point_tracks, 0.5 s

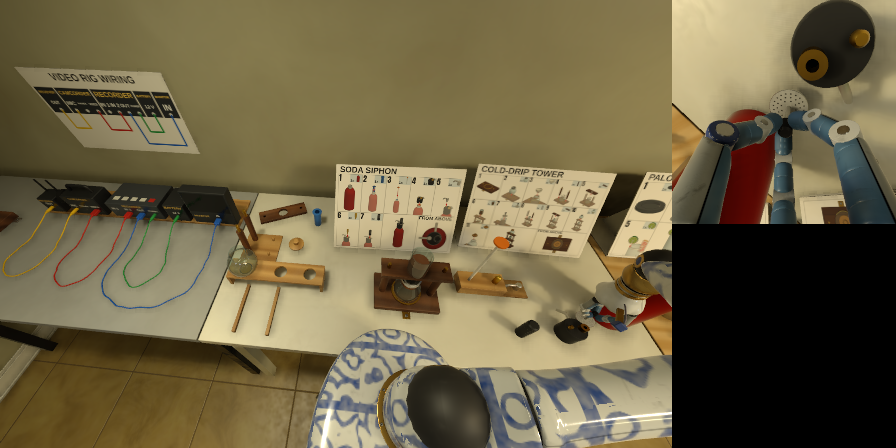R 738 255 719, 19 66 73, -40 -63 67, 8, tips 0 -10 146, 12 7 146, -11 6 147. Base. Camera 1601, 0 -64 -77
0: (621.7, 293.7, 0.632)
1: (600.3, 317.2, 0.710)
2: (589.5, 308.6, 0.729)
3: (0.000, -0.010, 0.146)
4: (0.012, 0.007, 0.146)
5: (-0.011, 0.006, 0.147)
base: (0.000, 0.000, 0.000)

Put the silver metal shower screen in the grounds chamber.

0: (640.9, 276.6, 0.567)
1: (612.9, 303.1, 0.648)
2: (604.2, 296.6, 0.662)
3: (0.000, 0.004, 0.137)
4: (-0.010, -0.006, 0.132)
5: (0.010, -0.006, 0.132)
